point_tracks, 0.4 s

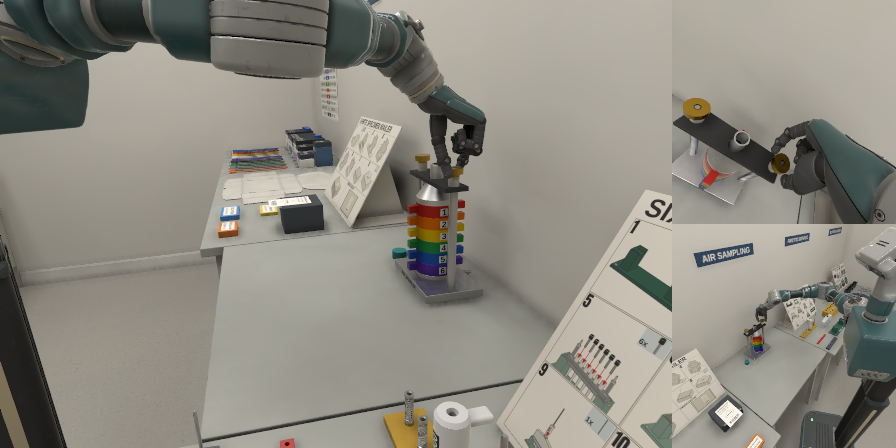R 197 -93 731, 6 95 31, 98 -11 16, 8, tips -1 31 124, 32 63 125, 6 45 69, -10 42 62, -21 41 56. Base. Camera 388, -5 -95 -31
0: (455.2, 92.1, 0.693)
1: (445.1, 167.8, 0.729)
2: (461.0, 166.3, 0.733)
3: (-0.001, 0.031, 0.124)
4: (0.032, 0.063, 0.125)
5: (0.006, 0.045, 0.069)
6: (-0.010, 0.042, 0.062)
7: (-0.021, 0.041, 0.056)
base: (0.000, 0.000, 0.000)

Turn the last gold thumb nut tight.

0: (455.1, 92.0, 0.693)
1: (447.5, 167.6, 0.729)
2: (458.8, 166.5, 0.732)
3: (0.013, 0.043, 0.123)
4: (0.024, 0.049, 0.121)
6: (-0.010, 0.042, 0.063)
